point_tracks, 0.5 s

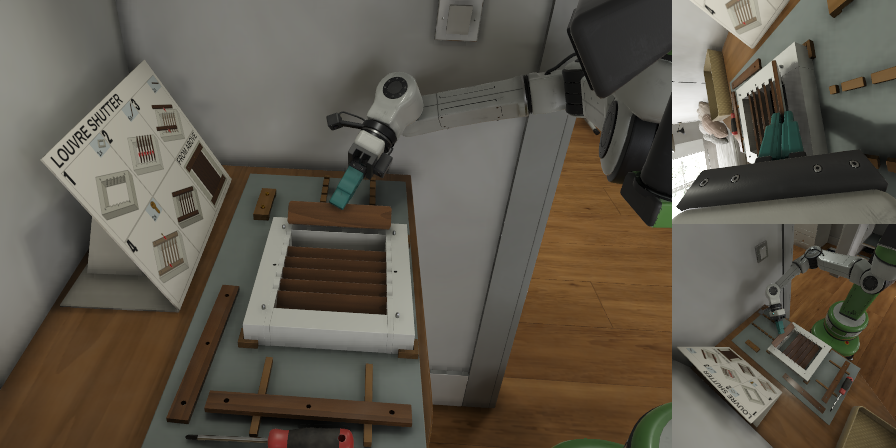R 6 -40 996, -50 85 -15, 3 19 98, 5. Base. Camera 617, 2 -83 -56
0: (371.1, 144.1, 1.015)
1: (338.0, 198.7, 0.984)
2: (338.3, 201.9, 1.008)
base: (0.000, 0.000, 0.000)

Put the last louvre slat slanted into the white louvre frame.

0: (371.0, 148.8, 1.013)
1: (337.9, 203.9, 0.985)
2: (338.1, 206.4, 1.005)
